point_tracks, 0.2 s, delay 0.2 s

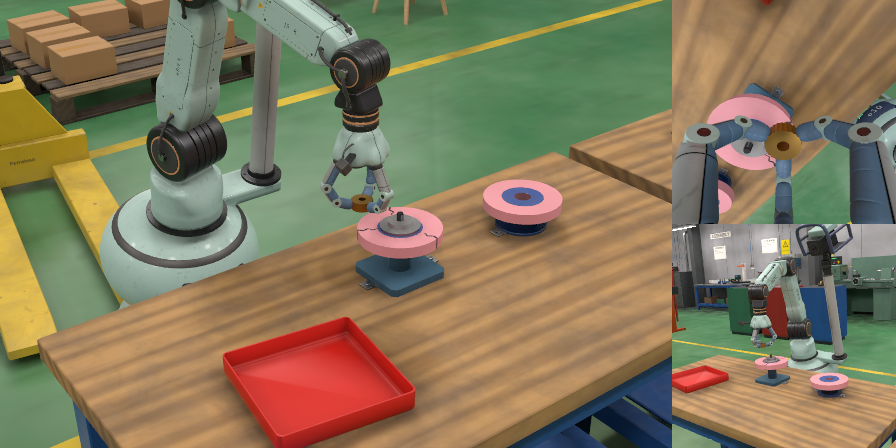R 44 -30 1697, 2 88 48, -65 -35 68, 32, tips 0 -25 132, 21 11 132, -20 11 132. Base. Camera 1786, -2 -88 -48
0: (360.1, 140.9, 1.640)
1: (371.1, 210.7, 1.680)
2: (350.9, 200.4, 1.715)
3: (0.000, -0.025, 0.132)
4: (0.021, 0.011, 0.132)
5: (-0.020, 0.011, 0.132)
base: (0.000, 0.000, 0.000)

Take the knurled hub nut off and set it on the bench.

0: (308.2, 152.7, 1.618)
1: (314.7, 222.4, 1.661)
2: (306.4, 213.0, 1.691)
3: (0.000, -0.017, 0.128)
4: (0.011, 0.004, 0.126)
5: (-0.010, 0.006, 0.126)
